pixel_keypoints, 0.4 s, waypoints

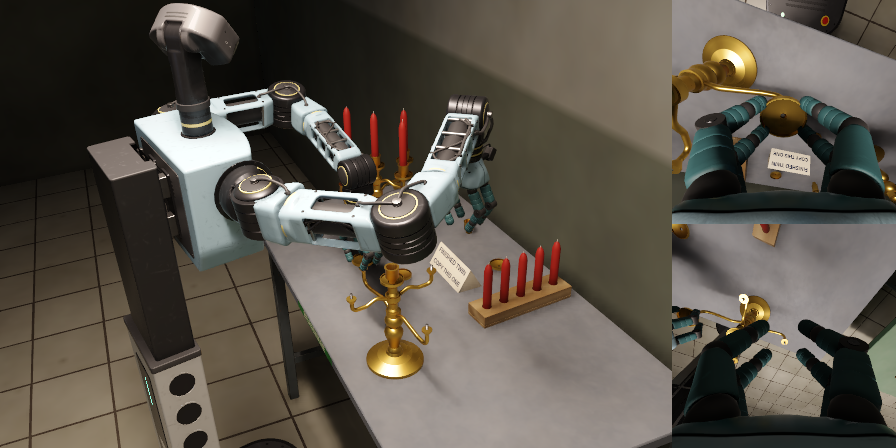R 256 -11 1372, 7 86 50, 72 30 -63, 29, tips 19 -22 131, 19 22 131, -19 22 131, -19 -22 131. L 61 79 1599, 7 87 49, -59 -36 72, 32, tips 19 24 130, 19 -25 131, -19 -25 131, -19 24 131. Base. Camera 1828, -7 -87 -50

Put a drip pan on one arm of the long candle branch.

R628408500618486499636495501t499500500i500500500m500500500r500499500 L522488503521550499530559506t500488496i502519494m502520493r502480493 B500500500
